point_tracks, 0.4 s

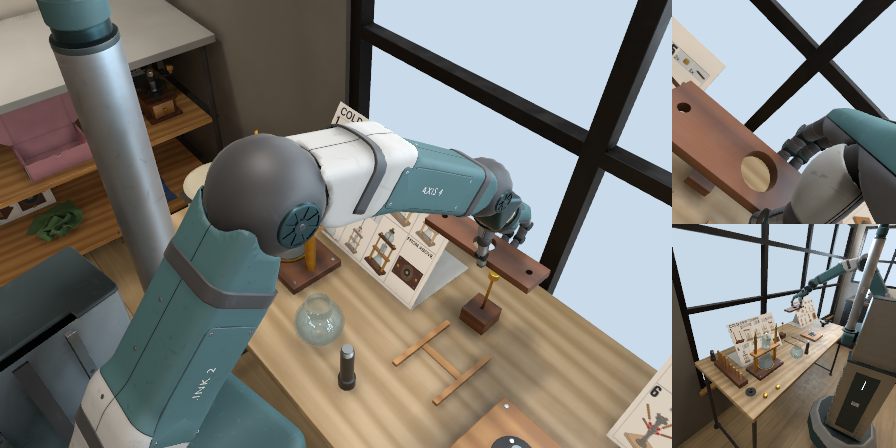R 262 42 922, 0 72 70, 77 -44 46, 52, tips 15 13 124, 22 79 125, 4 80 125. Base. Camera 993, 0 -72 -70
0: (511.3, 193.7, 0.838)
1: (480.8, 259.1, 0.906)
2: (508.8, 238.8, 0.939)
3: (0.015, 0.013, 0.124)
4: (0.022, 0.079, 0.125)
5: (0.004, 0.080, 0.125)
base: (0.000, 0.000, 0.000)

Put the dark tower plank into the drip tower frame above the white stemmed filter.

0: (509.8, 177.5, 0.800)
1: (481.1, 244.9, 0.871)
2: (504.4, 228.5, 0.897)
3: (0.018, 0.047, 0.116)
4: (0.021, 0.058, 0.121)
5: (0.005, 0.066, 0.122)
